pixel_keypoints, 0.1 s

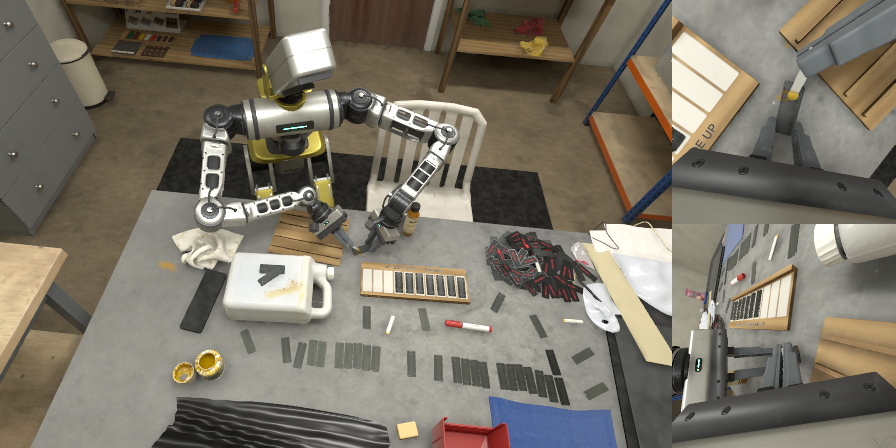R 42 65 1313, 65 72 23, -75 58 31, 1. L 116 70 1355, -36 64 67, -36 -76 53, 23. Base. Camera 1848, 4 -59 -81

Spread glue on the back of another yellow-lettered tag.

R484491498509530500506533497 L550495500532524499535536503 B500500500
